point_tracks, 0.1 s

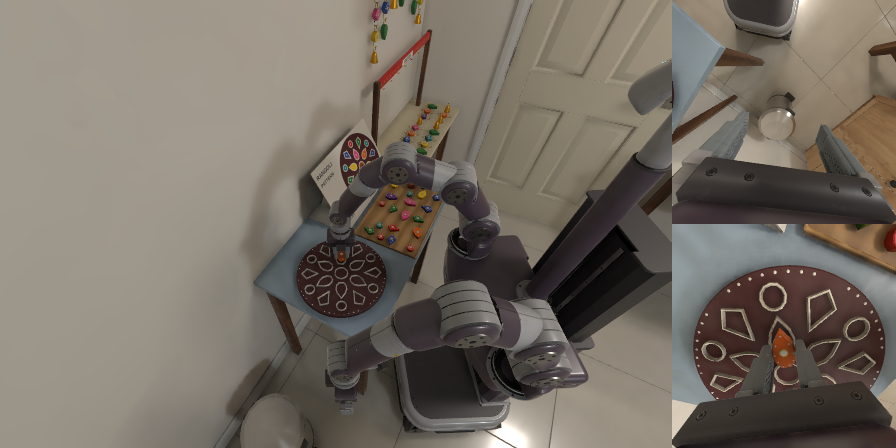R 21 110 1183, 4 65 76, 100 -3 -3, 32. L 26 422 817, 5 65 76, 2 76 -65, 94. Base. Camera 1030, -5 -65 -76
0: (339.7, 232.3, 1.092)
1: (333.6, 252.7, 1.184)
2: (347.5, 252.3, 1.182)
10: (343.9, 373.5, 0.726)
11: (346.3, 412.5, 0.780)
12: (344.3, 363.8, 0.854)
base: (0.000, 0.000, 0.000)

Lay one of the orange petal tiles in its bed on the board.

0: (339.0, 232.1, 1.097)
1: (334.4, 252.4, 1.189)
2: (345.5, 252.2, 1.188)
10: (344.0, 373.5, 0.726)
11: (346.3, 412.4, 0.780)
12: (344.2, 363.8, 0.854)
